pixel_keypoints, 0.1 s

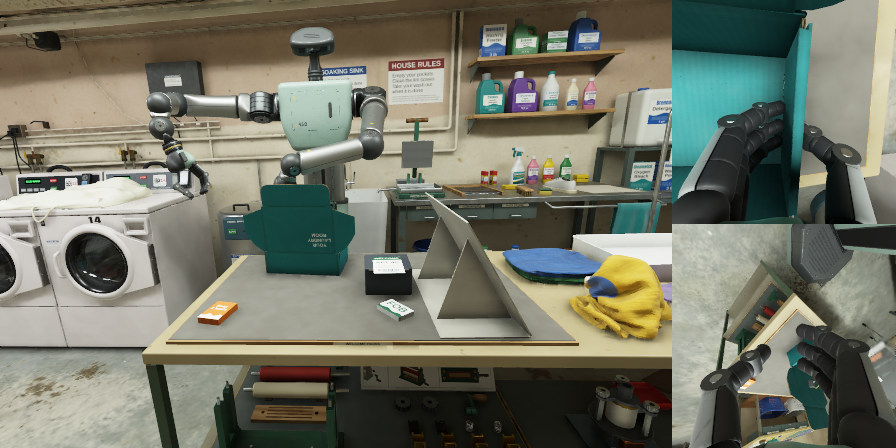R -483 -112 1158, 42 89 20, 67 -45 59, 30, tips 0 -25 145, 23 23 146, 0 23 147, -23 23 147. L -193 102 1114, -10 100 0, -98 -10 20, 8, tips 0 18 145, 23 -8 147, 0 -7 147, -23 -7 146. Base. Camera 1222, -4 -97 -24

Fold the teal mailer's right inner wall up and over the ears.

R343403500353456497368445503t500500500i500500500m500500500r500499500 L445491500437543501447545499t500502499i500497499m500496499r500496499 B500500500
